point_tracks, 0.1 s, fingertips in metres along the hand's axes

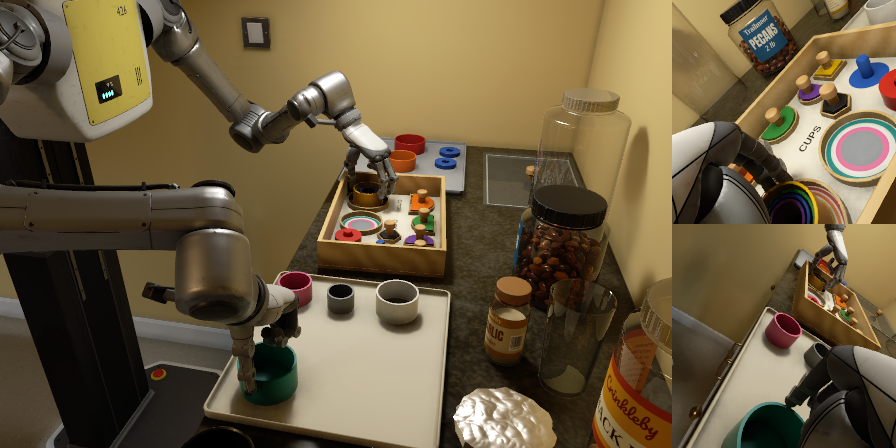R -98 182 750, 1 88 48, 36 -45 81, 61, tips 10 -2 134, 16 103 137, 7 47 80, -10 43 71. L 72 -80 1244, 1 88 48, -83 -26 49, 62, tips 12 -12 134, 26 -89 136, 7 -91 135, -11 -46 62. Base. Camera 573, -1 -88 -48
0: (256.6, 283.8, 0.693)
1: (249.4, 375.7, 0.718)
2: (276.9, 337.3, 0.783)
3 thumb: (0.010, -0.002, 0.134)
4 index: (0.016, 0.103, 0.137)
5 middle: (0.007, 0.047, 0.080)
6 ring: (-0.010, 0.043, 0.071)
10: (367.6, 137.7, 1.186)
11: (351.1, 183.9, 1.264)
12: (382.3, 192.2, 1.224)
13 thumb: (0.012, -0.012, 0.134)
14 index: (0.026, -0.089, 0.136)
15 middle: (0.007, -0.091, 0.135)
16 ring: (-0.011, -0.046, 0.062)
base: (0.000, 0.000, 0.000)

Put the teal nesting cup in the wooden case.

0: (256.6, 284.9, 0.694)
1: (250.4, 375.3, 0.721)
2: (276.3, 339.3, 0.783)
3 thumb: (0.011, 0.006, 0.134)
4 index: (0.016, 0.110, 0.135)
6 ring: (-0.011, 0.043, 0.072)
10: (367.5, 140.3, 1.189)
11: (351.0, 186.2, 1.267)
12: (382.2, 194.5, 1.226)
13 thumb: (0.012, -0.011, 0.134)
14 index: (0.026, -0.090, 0.136)
15 middle: (0.007, -0.092, 0.135)
16 ring: (-0.011, -0.045, 0.062)
